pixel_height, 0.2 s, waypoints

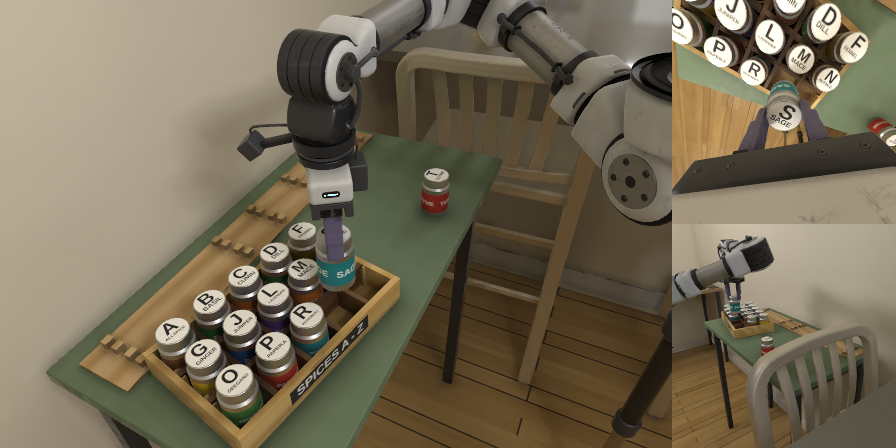R -31 409 488, 0 100 1, -9 -1 100, 43. Base. Camera 585, -4 62 78, 100 7 0

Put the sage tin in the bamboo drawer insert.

R333241171500500500491 B500500500
